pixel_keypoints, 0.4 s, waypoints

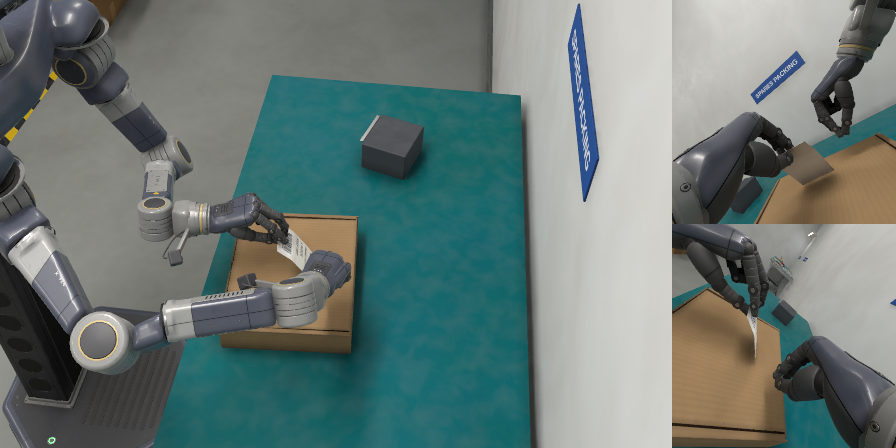R -24 118 1492, 11 46 88, 29 -86 41, 0, tips 15 42 124, 24 50 126, 6 50 125, -10 41 60, -21 40 55. L -108 26 1536, 78 43 45, -62 57 54, 0, tips 16 -42 124, 25 -53 126, 7 -53 125, -10 -43 56, -22 -42 51. Base. Camera 1295, 0 -68 -73

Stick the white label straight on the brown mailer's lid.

R478550500484600499488582501t500503499i499498500m500498500r500500499l500500501 L390472495440518495446509495t503486495i498507497m498506497r500500500l500500500 B500500500
